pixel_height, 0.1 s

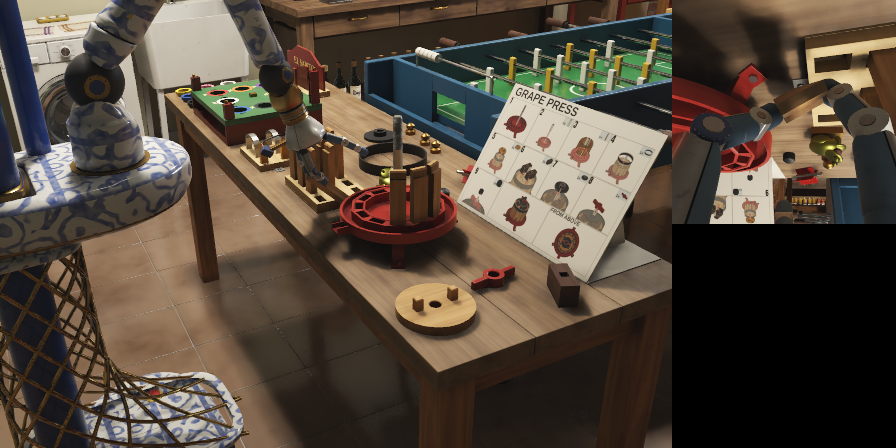R -51 610 1463, 35 94 4, 24 -13 96, 85, tips 0 -9 146, 34 17 155, -91 53 133. Base. Camera 707, -2 45 89, 100 4 0

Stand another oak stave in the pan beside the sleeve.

R328173103500502509485t500505498i489492498m500499501 B500500500
